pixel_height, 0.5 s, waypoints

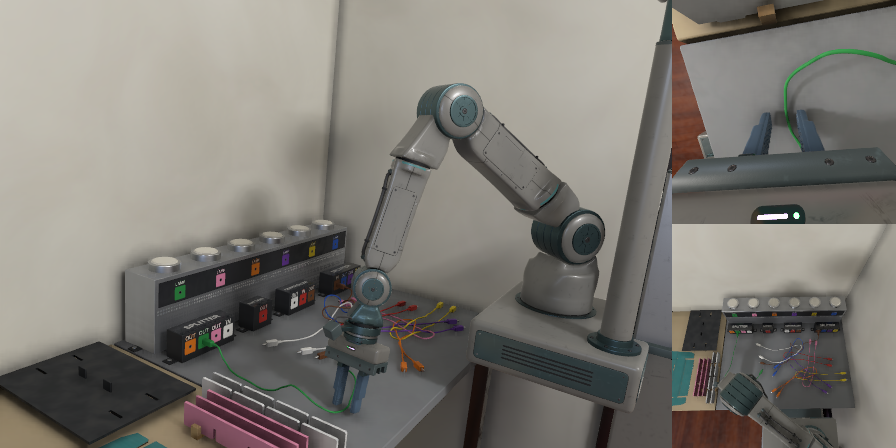R 64 552 949, -12 98 -16, -79 0 61, 30. Camera 573, 2 22 98, 100 -8 0

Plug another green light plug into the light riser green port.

R353361082495548505500
